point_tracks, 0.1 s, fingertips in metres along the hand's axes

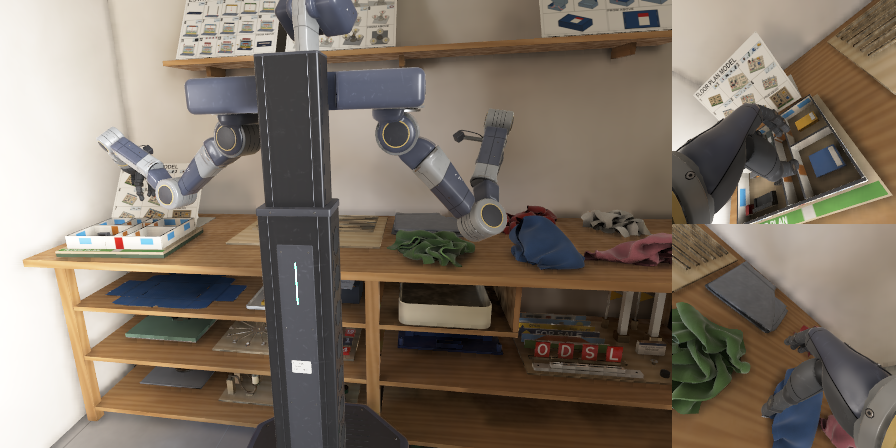R 455 -109 1312, 3 97 26, 17 -26 95, 96, tips 15 -12 123, 21 106 124, 4 106 125, -13 107 122, -28 104 102. L -681 -104 1512, 4 95 30, -10 30 -95, 46, tips 15 -16 124, 23 -77 126, 6 -78 125, -10 -40 66, -21 -40 59. Base. Camera 477, -3 -96 -26
0: (483.3, 149.3, 1.281)
1: (484.1, 191.7, 1.257)
2: (478.2, 184.9, 1.367)
3 thumb: (0.015, -0.012, 0.123)
4 index: (0.021, 0.106, 0.124)
5 middle: (0.004, 0.106, 0.125)
6 ring: (-0.013, 0.107, 0.122)
7 little: (-0.028, 0.104, 0.102)
10: (139.4, 160.6, 1.476)
11: (140.6, 196.2, 1.480)
12: (150.3, 191.8, 1.543)
13 thumb: (0.015, -0.016, 0.124)
14 index: (0.023, -0.077, 0.126)
15 middle: (0.006, -0.078, 0.125)
16 ring: (-0.010, -0.040, 0.066)
17 little: (-0.021, -0.040, 0.059)
base: (0.000, 0.000, 0.000)

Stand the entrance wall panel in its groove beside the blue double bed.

0: (483.2, 149.2, 1.280)
1: (484.0, 191.7, 1.256)
2: (478.1, 184.8, 1.367)
10: (139.9, 160.0, 1.478)
11: (141.2, 195.5, 1.482)
12: (150.8, 191.1, 1.545)
